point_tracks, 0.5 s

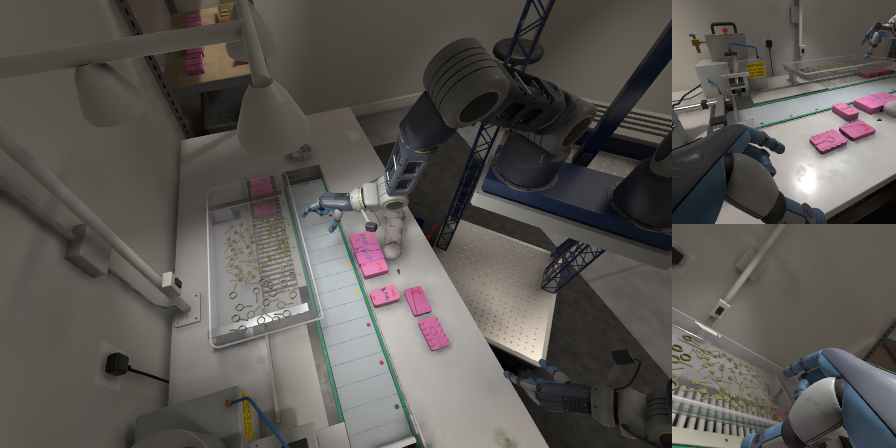R -49 -7 846, -52 61 60, -84 -48 -24, 50, tips 13 -3 104, 13 81 105, 5 37 62, -9 34 56. L 403 308 659, -15 -10 98, 96 -24 12, 48, tips 12 2 105, 13 -81 105, 5 -36 62, -8 -34 55. Camera 839, -5 -61 -79
0: (340.5, 190.7, 0.774)
1: (328.0, 226.6, 0.854)
2: (306.0, 214.1, 0.838)
3: (0.013, -0.003, 0.104)
4: (0.013, 0.081, 0.105)
5: (0.005, 0.037, 0.062)
6: (-0.009, 0.034, 0.056)
10: (577.6, 407.5, 0.541)
11: (539.8, 363.9, 0.663)
12: (511.2, 373.5, 0.654)
13: (0.012, 0.002, 0.105)
14: (0.013, -0.081, 0.105)
15: (0.005, -0.036, 0.062)
16: (-0.008, -0.034, 0.055)

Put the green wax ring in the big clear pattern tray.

0: (380.7, 209.7, 0.738)
1: (367.0, 248.9, 0.810)
2: (343.3, 238.8, 0.792)
3: (0.012, -0.003, 0.104)
4: (0.012, 0.082, 0.106)
10: (577.4, 407.4, 0.541)
11: (539.7, 363.8, 0.663)
12: (511.0, 373.4, 0.655)
